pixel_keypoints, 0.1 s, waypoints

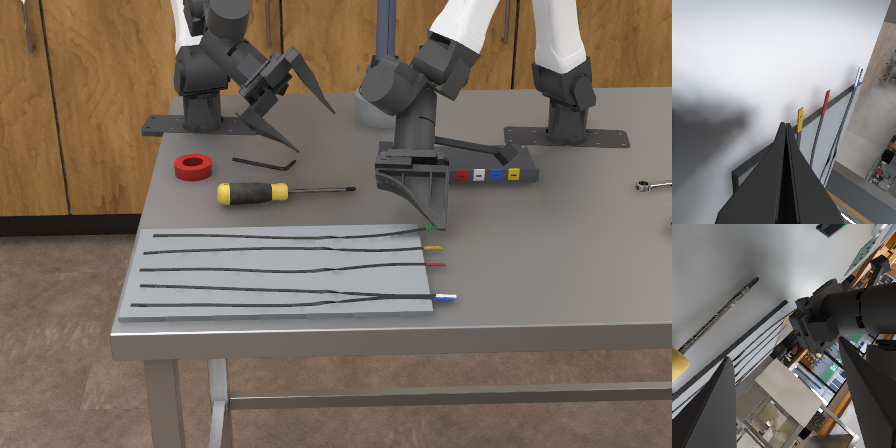R -37 -143 1651, 71 67 -24, 69 -73 0, 75. L 144 -3 1529, -8 93 -36, -9 -37 -92, 1. Camera 754, -1 -88 -48

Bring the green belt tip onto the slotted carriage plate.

R418278500 L609357484615482501613486499
